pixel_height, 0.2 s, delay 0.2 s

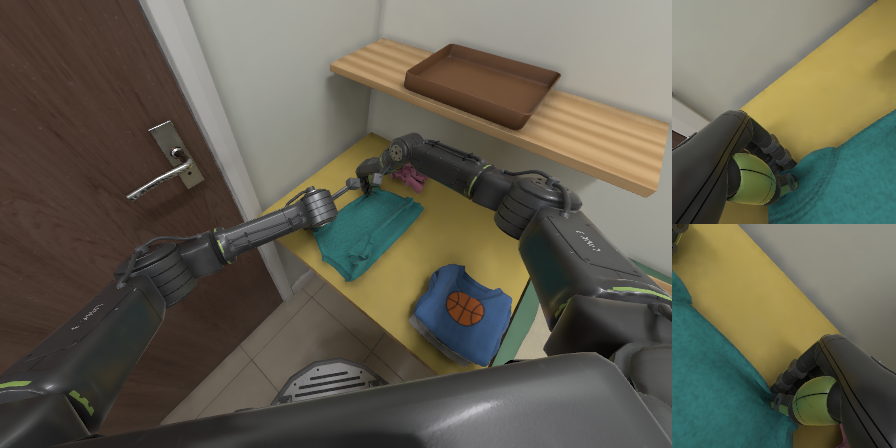R 103 587 559, 12 99 1, -77 8 63, 0, tips 15 41 125, 21 54 126, 4 50 127, -13 47 122, -28 49 109. L -50 586 436, 18 98 8, 59 -4 -81, 1, tips 14 -37 126, 20 -54 126, 3 -54 126, -13 -48 122, -28 -49 110. Base. Head -8 54. Camera 604, 0 81 59, 100 0 0

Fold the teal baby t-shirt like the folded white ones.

R370188030506499508500t502522492i499488495m501492496r500501500l500501500 L319219033501492501499t502481494i500510496m501506497r500500500l500500500 B500500500 E501500
